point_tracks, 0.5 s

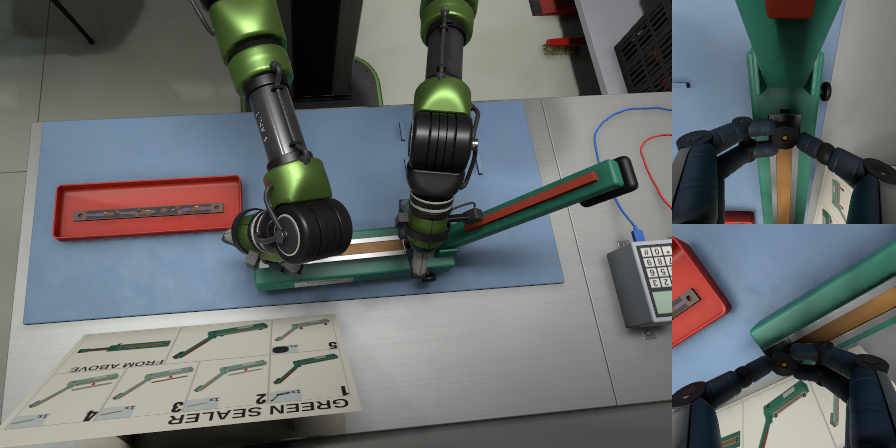R -109 54 827, -6 31 95, 94 33 -5, 17, tips 0 -19 129, 12 14 131, -12 15 131. L 121 32 850, -6 32 95, 3 95 -32, 17, tips 0 20 129, 12 -16 131, -12 -12 130. Base. Camera 1756, 6 -32 -95
0: (261.8, 234.8, 0.714)
1: (256.6, 252.4, 0.828)
2: (278.0, 260.0, 0.827)
3: (0.000, -0.019, 0.129)
4: (0.012, 0.014, 0.131)
5: (-0.012, 0.015, 0.131)
10: (424.9, 218.6, 0.737)
11: (409.0, 252.9, 0.845)
12: (407.3, 231.6, 0.856)
13: (0.000, 0.020, 0.129)
14: (0.012, -0.016, 0.131)
15: (-0.012, -0.012, 0.130)
base: (0.000, 0.000, 0.000)

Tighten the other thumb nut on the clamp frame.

0: (258.5, 219.2, 0.671)
1: (245.1, 240.4, 0.785)
2: (284.1, 248.0, 0.785)
3: (0.000, -0.030, 0.129)
4: (0.012, 0.028, 0.130)
5: (-0.012, 0.029, 0.130)
10: (427.6, 219.1, 0.736)
11: (422.9, 253.2, 0.845)
12: (397.7, 231.7, 0.854)
13: (0.000, 0.028, 0.129)
14: (0.012, -0.023, 0.131)
15: (-0.012, -0.026, 0.130)
base: (0.000, 0.000, 0.001)
